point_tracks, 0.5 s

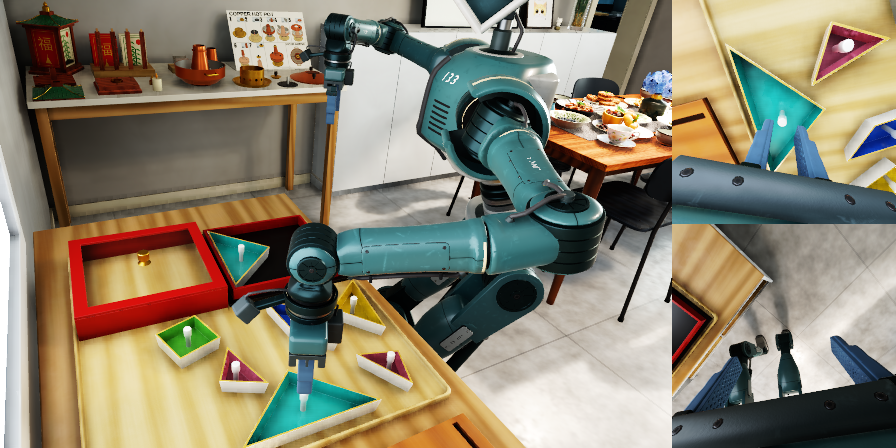R -8 -291 1304, -8 87 49, 11 -48 87, 110. L -44 216 714, -8 86 50, -2 -50 86, 27. Base. Camera 617, 8 -87 -49
0: (335.8, 64.3, 1.246)
1: (328.9, 118.8, 1.247)
2: (334.7, 104.7, 1.361)
10: (308.8, 309.1, 0.654)
11: (304.6, 362.1, 0.734)
12: (303.6, 387.3, 0.694)
base: (0.000, 0.000, 0.000)

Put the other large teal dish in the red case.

10: (308.3, 315.9, 0.660)
11: (304.1, 368.9, 0.739)
12: (303.1, 393.9, 0.698)
